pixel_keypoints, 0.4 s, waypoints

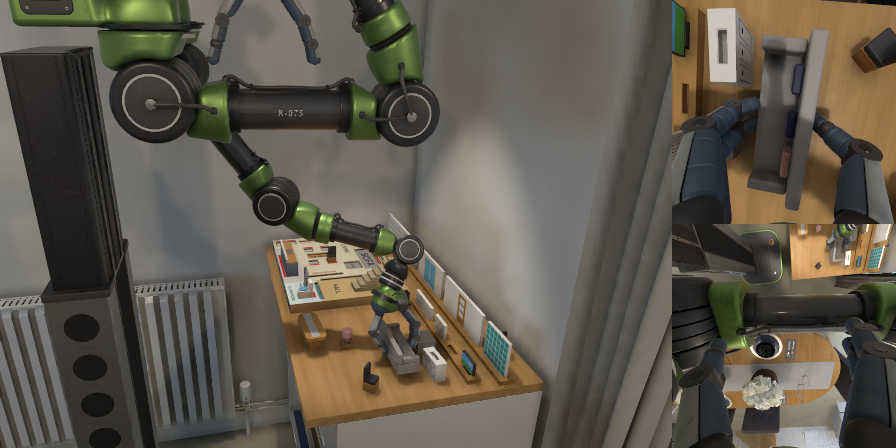R -106 -253 753, -1 93 37, 97 -7 21, 126, tips 0 -75 146, 12 74 147, -12 74 147. L 152 298 1245, 19 98 6, -96 20 -20, 49, tips 0 33 145, 12 -33 146, -12 -33 147. Base. Camera 1636, 1 -93 -37

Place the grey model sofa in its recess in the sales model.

R423125500378245500476245500 L539549520545622524560608536t500487497i500511498m500511498 B500500500
